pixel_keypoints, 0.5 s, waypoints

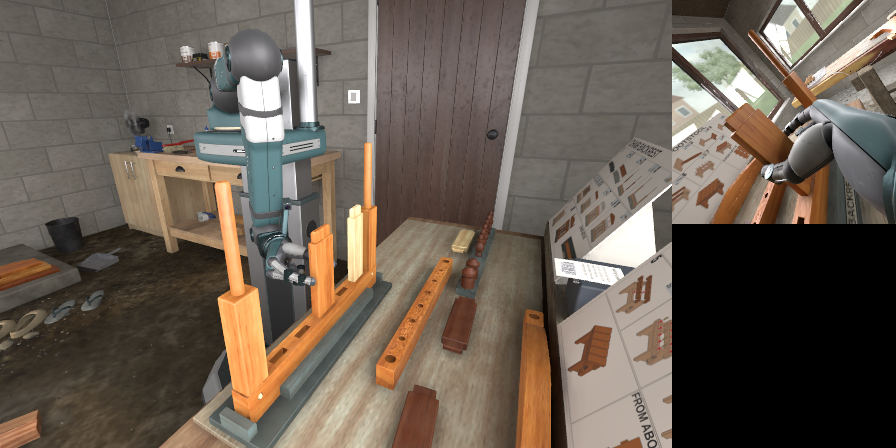R -30 83 566, 88 21 -43, -47 31 -82, 35, tips 16 12 124, 15 79 125, 6 45 63. Base. Camera 1199, -2 -94 -34

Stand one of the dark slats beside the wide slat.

R428544500491559508471584492t500493500i500510500m500498509 B500500500
